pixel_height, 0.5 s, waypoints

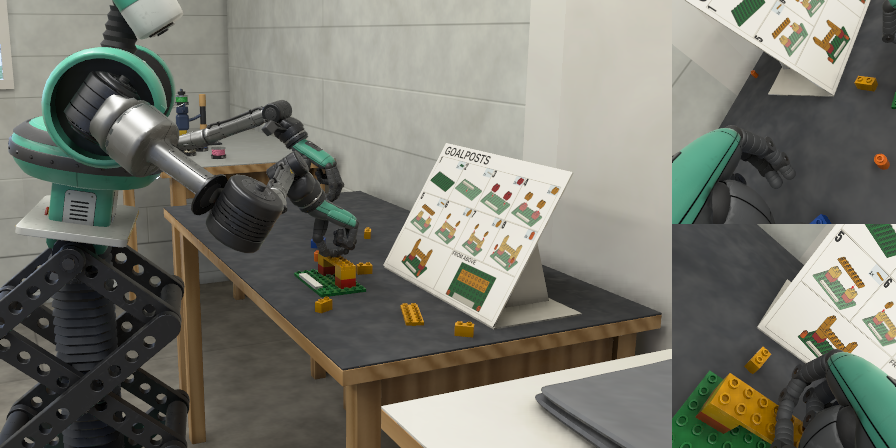R 3 449 1609, 2 100 1, 93 -3 37, 0, tips 18 40 106, 21 50 107, 6 45 63, -10 42 56, -22 41 51. L -42 375 1873, 0 100 0, -96 0 28, 39, tips 15 -20 124, 24 -74 126, 6 -74 125, -10 -40 66, -21 -39 59. Base. Camera 499, 0 23 97, 100 0 0

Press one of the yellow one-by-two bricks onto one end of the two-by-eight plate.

R336250067500500500501t501505497i500495498m500500499r500501499l501500500 L317197124500500500501t500500500i500500500m500500500r500500500l500500500 B500500500
